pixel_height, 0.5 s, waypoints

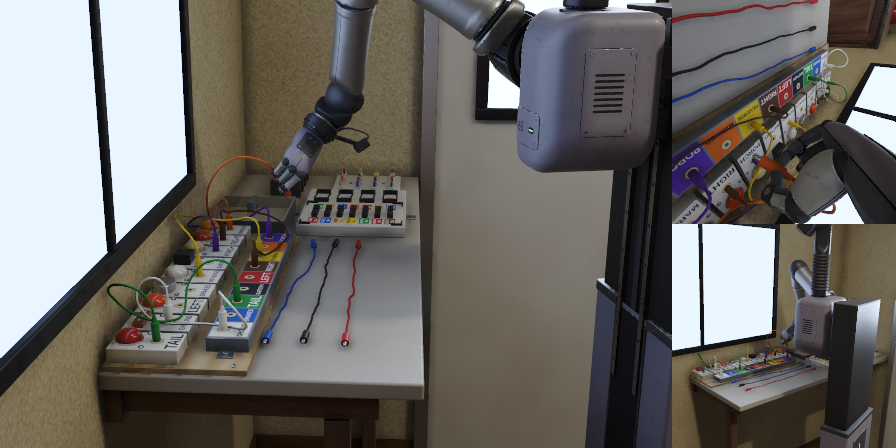R -102 408 1632, -59 73 34, -23 25 -94, 2, tips 15 26 91, 16 44 92, 6 38 52, -8 36 47. Base. Camera 543, 0 28 96, 100 0 0

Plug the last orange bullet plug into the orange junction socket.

R263201110487539550498t501510495i502490493m500500500r500500500 B500501500
